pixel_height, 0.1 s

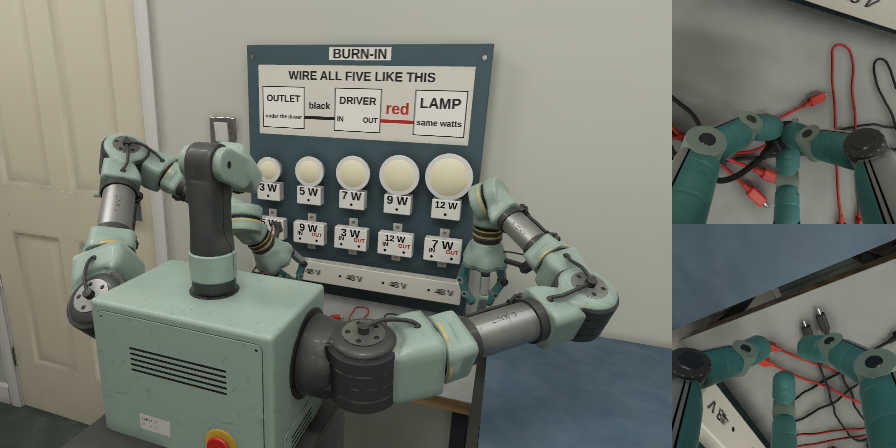R 328 450 959, 5 99 11, -95 8 -29, 24, tips 0 -20 147, 17 10 147, -17 10 147. L -89 474 1096, 45 79 41, 81 -56 20, 5, tips 0 7 143, 11 -3 145, -12 -3 145. Base. Camera 583, 1 28 96, 100 -2 0

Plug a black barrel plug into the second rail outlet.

R480301133500500500501t500500500i500501500m500501500 L285277104519461504501t500488493i476510484m524510484
